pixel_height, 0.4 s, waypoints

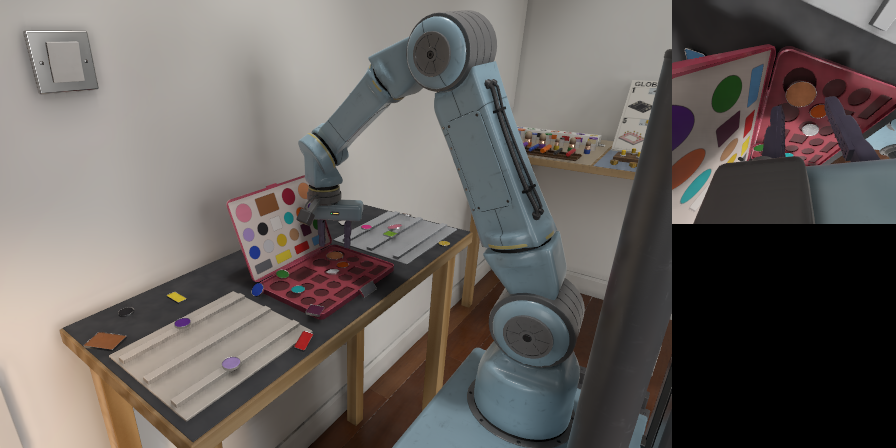R -27 395 866, 0 100 -1, 99 0 -15, 41. Camera 441, 0 38 92, 100 1 0

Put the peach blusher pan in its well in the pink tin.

R325249022
